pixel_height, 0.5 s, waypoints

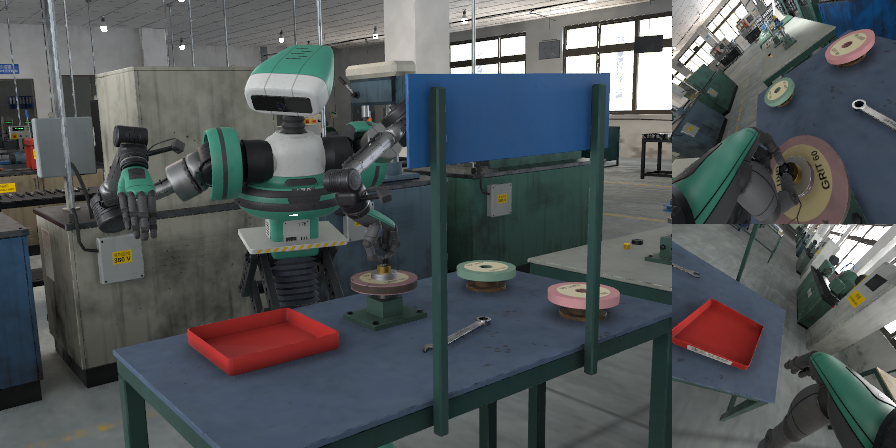R -413 243 1432, 1 100 0, 32 0 -95, 96, tips 15 -12 123, 21 106 124, 4 106 125, -13 107 122, -28 104 102. L 92 346 1473, 1 100 0, -70 1 -71, 6, tips 20 -32 106, 18 -62 108, 7 -45 62, -10 -43 56, -22 -42 51. Base. Camera 475, -1 17 99, 100 4 0

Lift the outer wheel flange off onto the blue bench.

R148228232 L382262127501573501507t500506501i499494500m500500502r500500501l501501500 B500500500
